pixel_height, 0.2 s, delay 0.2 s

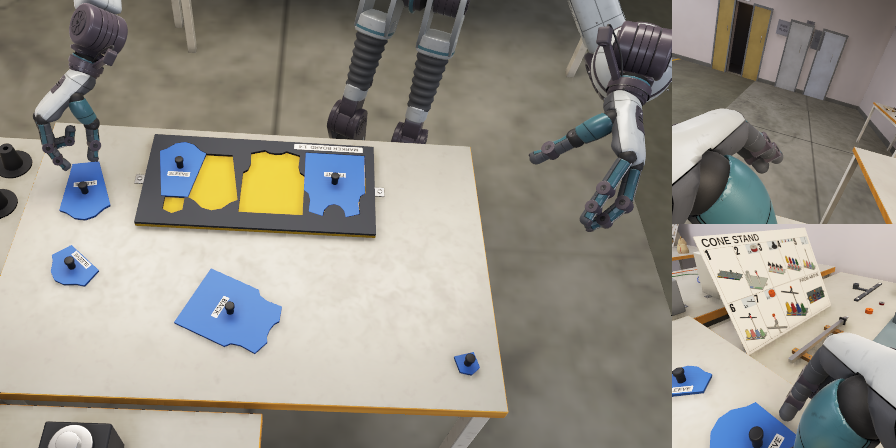R -443 1022 869, 23 86 -45, -90 1 -43, 18, tips 21 31 153, 23 85 155, 8 54 93. L 415 773 646, -67 67 -33, -37 10 93, 119, tips 21 13 152, 30 -130 154, 6 -130 154. Camera 1089, 6 81 58, 100 -7 0

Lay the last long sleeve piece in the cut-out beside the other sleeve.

R074158062499505501499t500500500i500500500m500500500 L564184316
